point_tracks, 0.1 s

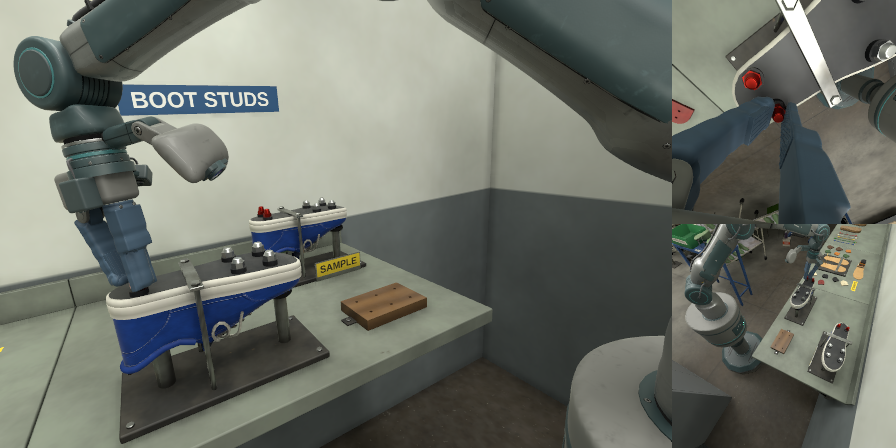R -255 71 443, 20 96 20, 92 -11 -37, 14. Camera 353, -7 -97 -25
0: (107.6, 186.7, 0.419)
1: (129.3, 278.3, 0.449)
2: (147.6, 276.9, 0.436)

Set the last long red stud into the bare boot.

0: (113.2, 187.2, 0.424)
1: (134.5, 277.8, 0.453)
2: (137.9, 281.2, 0.429)
